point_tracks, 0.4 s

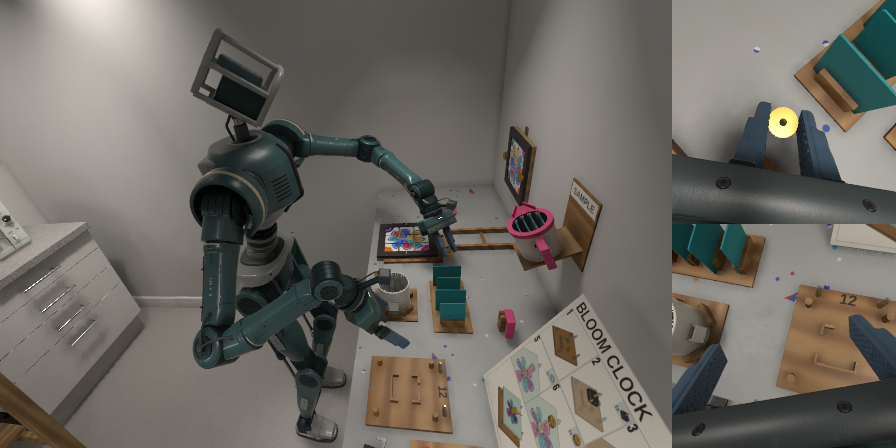R 126 220 741, 69 53 50, 24 48 -85, 110. L 360 84 1048, 40 92 -5, -88 37 -30, 25. Base. Camera 751, -16 -84 -52
0: (355.8, 298.6, 0.681)
1: (380.4, 301.3, 0.795)
2: (402.8, 343.5, 0.686)
10: (432.6, 214.8, 1.054)
11: (442.6, 252.0, 1.041)
12: (453.5, 246.6, 1.055)
base: (0.000, 0.000, 0.000)

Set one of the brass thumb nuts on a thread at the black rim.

0: (355.7, 298.4, 0.681)
1: (380.3, 301.1, 0.796)
2: (402.7, 343.3, 0.686)
10: (405.4, 215.2, 1.075)
11: (423.9, 247.4, 1.074)
12: (428.5, 241.6, 1.096)
